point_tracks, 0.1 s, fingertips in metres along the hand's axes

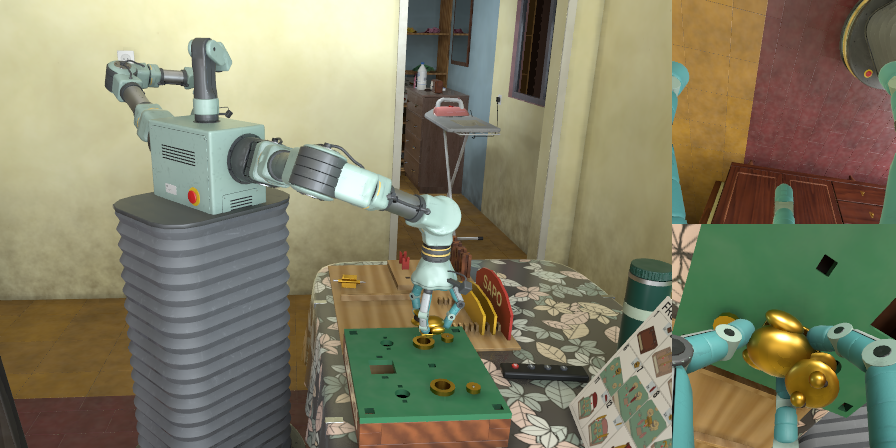R 205 212 1292, -1 95 31, -100 1 -7, 42, tips 0 -33 146, 22 16 146, -22 15 146. L -470 -279 2157, -1 95 30, 73 22 -65, 142, tips 0 82 147, 71 -41 147, -71 -41 147. Base. Camera 737, 1 -95 -30
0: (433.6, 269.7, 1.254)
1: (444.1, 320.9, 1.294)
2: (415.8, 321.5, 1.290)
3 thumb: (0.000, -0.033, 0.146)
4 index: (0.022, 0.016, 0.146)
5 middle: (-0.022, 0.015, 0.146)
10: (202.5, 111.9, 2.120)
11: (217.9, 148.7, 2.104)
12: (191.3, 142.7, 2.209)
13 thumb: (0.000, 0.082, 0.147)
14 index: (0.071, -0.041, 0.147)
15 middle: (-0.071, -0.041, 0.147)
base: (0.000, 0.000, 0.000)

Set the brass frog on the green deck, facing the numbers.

0: (436.5, 286.1, 1.204)
1: (443.9, 339.1, 1.242)
2: (421.6, 339.6, 1.239)
3 thumb: (0.000, -0.024, 0.144)
4 index: (0.008, 0.009, 0.141)
5 middle: (-0.008, 0.009, 0.141)
10: (202.5, 112.0, 2.121)
11: (217.9, 148.7, 2.105)
12: (191.3, 142.7, 2.209)
